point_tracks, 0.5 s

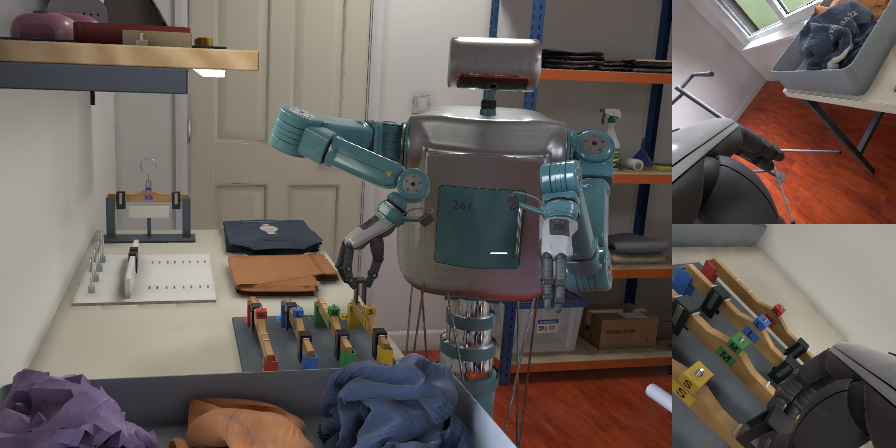R 50 116 1500, -5 97 22, -97 0 -24, 17, tips 15 31 124, 23 63 125, 6 63 125. L 382 126 1321, -4 98 21, 17 -20 96, 96, tips 15 12 123, 21 -106 124, 4 -106 125. Base. Camera 548, 4 -98 -21
0: (363.1, 222.7, 1.474)
1: (368.3, 279.9, 1.504)
2: (351.0, 280.3, 1.495)
3: (0.015, 0.031, 0.124)
4: (0.023, 0.063, 0.125)
5: (0.006, 0.063, 0.125)
10: (554.2, 227.7, 1.296)
11: (544.1, 283.9, 1.377)
12: (550.9, 302.7, 1.265)
13: (0.015, 0.012, 0.123)
14: (0.021, -0.106, 0.124)
15: (0.004, -0.106, 0.125)
base: (0.000, 0.000, 0.000)

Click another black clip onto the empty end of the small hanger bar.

0: (363.0, 227.4, 1.475)
1: (364.5, 284.6, 1.504)
2: (354.3, 284.8, 1.498)
3: (0.016, 0.041, 0.122)
4: (0.023, 0.059, 0.124)
5: (0.006, 0.059, 0.123)
10: (554.3, 227.8, 1.296)
11: (544.1, 283.9, 1.377)
12: (551.0, 302.8, 1.265)
